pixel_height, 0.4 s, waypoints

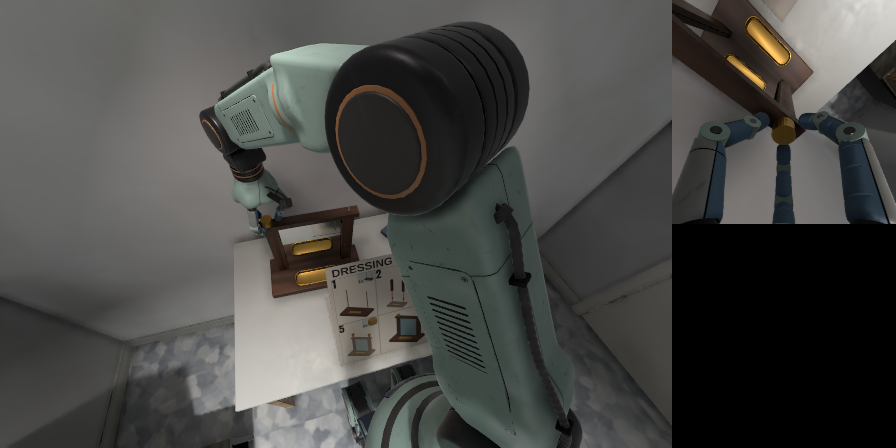R -170 489 384, 0 100 0, -91 0 -42, 40, tips 0 -28 147, 24 14 147, -25 14 147. Base. Camera 758, 0 80 60, 100 0 0

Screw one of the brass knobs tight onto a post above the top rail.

R265219270500490500491t500507500i495497500m505497500
